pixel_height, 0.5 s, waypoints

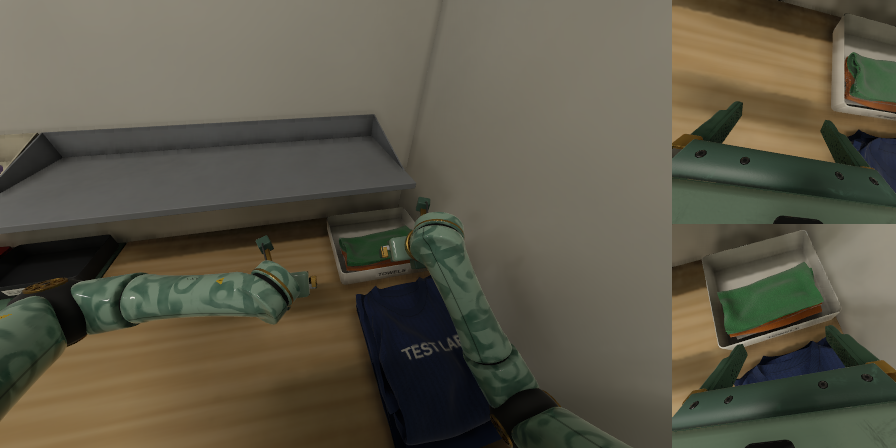R 177 419 392, 6 78 62, 99 -13 7, 110. L -117 454 319, -8 78 62, 99 0 13, 110. Base. Head 0 40. Camera 610, 0 64 76, 100 0 0

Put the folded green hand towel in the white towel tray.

R404248207499496501500 L282283171499500500500 B500500500
